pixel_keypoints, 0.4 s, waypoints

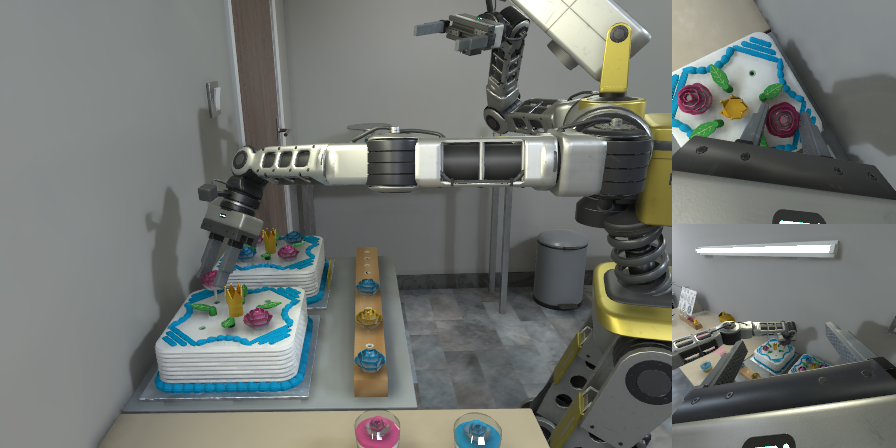R 205 -370 1058, -84 29 -47, -55 -48 69, 110. L -216 93 935, -33 94 -9, -70 -18 69, 43. Base. Camera 1344, -5 -95 -31

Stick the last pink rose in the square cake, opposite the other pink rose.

R644210500 L400486502368575500385587504
